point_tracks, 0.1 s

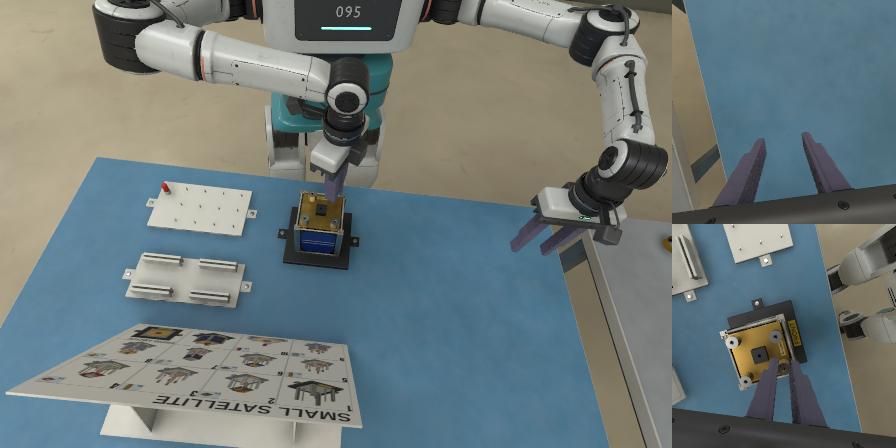R -4 -68 738, -8 50 86, 48 -73 48, 16. L 399 46 728, -8 51 86, -99 -11 -3, 52. Base. Camera 1603, 8 -51 -86
0: (338.5, 150.6, 0.635)
1: (328.8, 196.1, 0.729)
2: (337.3, 184.0, 0.747)
10: (568.0, 214.5, 0.625)
11: (513.1, 243.5, 0.727)
12: (547.5, 247.3, 0.729)
base: (0.000, 0.000, 0.000)

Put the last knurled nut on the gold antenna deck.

0: (338.3, 152.6, 0.639)
1: (330.5, 194.8, 0.738)
2: (335.3, 188.0, 0.747)
10: (568.0, 214.5, 0.625)
11: (513.1, 243.4, 0.727)
12: (547.5, 247.3, 0.729)
